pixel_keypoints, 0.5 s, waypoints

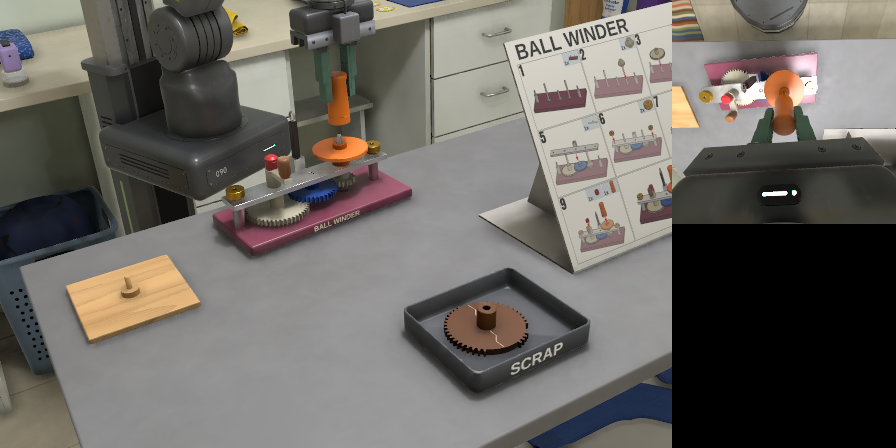R 2 -193 1092, 7 88 48, 84 -31 45, 28. Camera 543, -7 -87 -48

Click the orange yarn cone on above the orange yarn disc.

R494193513494319518506313507
